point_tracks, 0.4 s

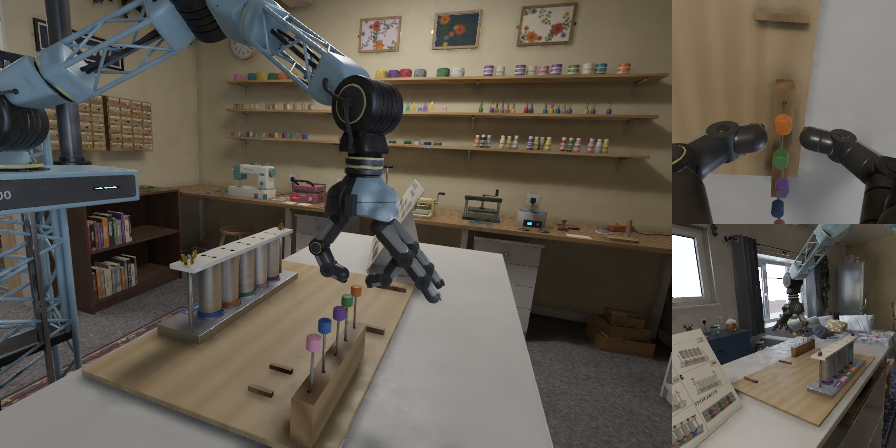R 35 96 596, -5 98 21, 93 11 -34, 28, tips 0 -27 158, 30 125 157, 0 24 161, -30 125 157. Base. Camera 369, 5 -98 -21
0: (360.4, 209.5, 0.571)
1: (342.4, 278.3, 0.604)
2: (370.1, 283.2, 0.588)
3: (0.000, -0.027, 0.158)
4: (0.030, 0.125, 0.157)
5: (0.000, 0.024, 0.161)
6: (-0.030, 0.125, 0.157)
base: (0.000, 0.000, 0.000)

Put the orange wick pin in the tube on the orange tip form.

0: (359.0, 222.8, 0.577)
1: (346.3, 291.3, 0.606)
2: (363.5, 294.5, 0.596)
3: (0.000, -0.017, 0.158)
5: (0.000, 0.017, 0.160)
6: (-0.030, 0.124, 0.156)
